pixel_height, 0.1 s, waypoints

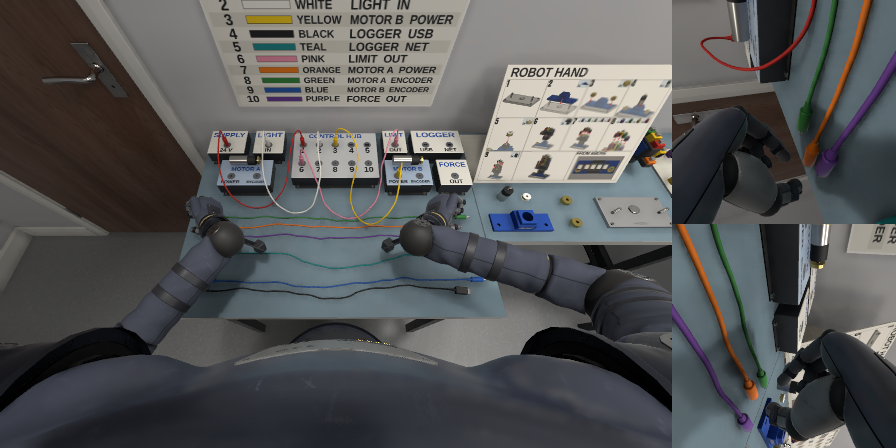R 306 623 328, 78 62 2, 1 -3 100, 10, tips 15 29 124, 15 65 125, 6 43 74, -10 40 66, -21 39 60. L -364 636 327, -77 63 1, 1 3 -100, 11, tips 15 -29 124, 15 -65 125, 6 -44 74, -10 -40 66, -21 -39 60. Base. Head 0 63. Camera 667, 0 89 45, 100 0 0

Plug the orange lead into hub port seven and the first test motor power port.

R453221035500498496499t500500500i500500500m500500500r500500500l500500500 L199223020500500504500t500500500i500500500m500500500r500499499l501500500 B500500499
